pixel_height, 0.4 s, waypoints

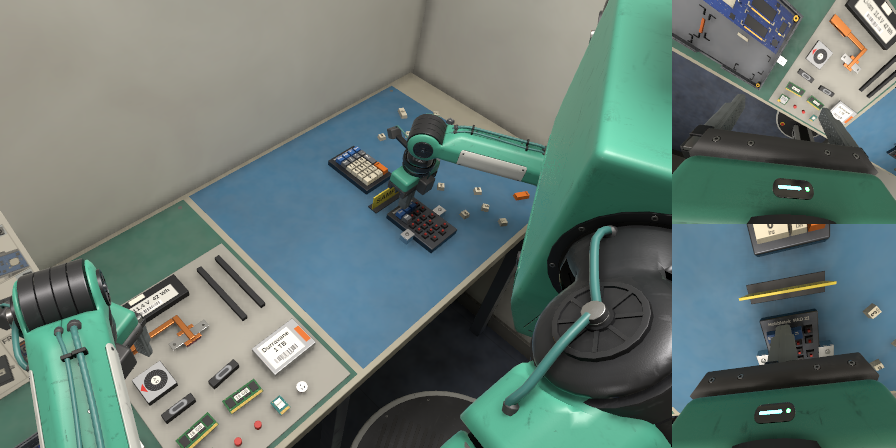R 211 898 844, -5 100 6, 73 0 68, 0. L -250 687 295, 0 100 0, 39 0 92, 110. Base. Camera 943, 4 76 65, 100 -6 0

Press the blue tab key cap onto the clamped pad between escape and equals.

R406194065500502501500 L114384256500500500500 B500500500
